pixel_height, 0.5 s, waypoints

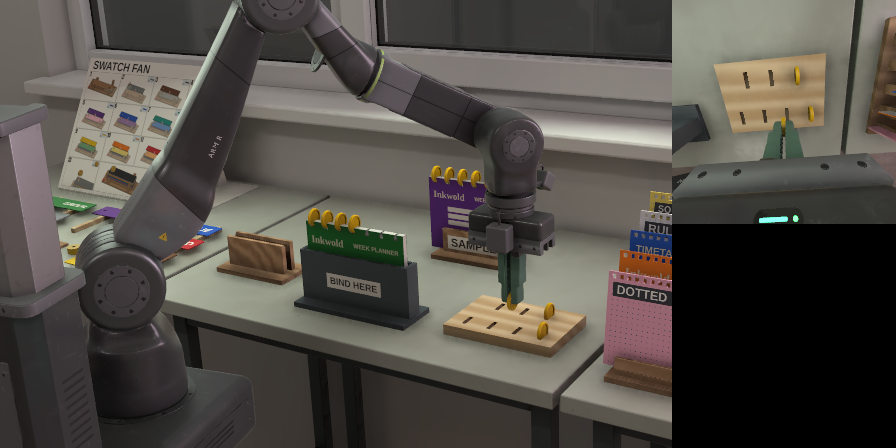R 204 631 1456, 0 100 0, 81 0 -58, 4. Camera 704, -2 33 94, 100 7 0

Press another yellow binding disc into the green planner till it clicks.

R433212177500500500496
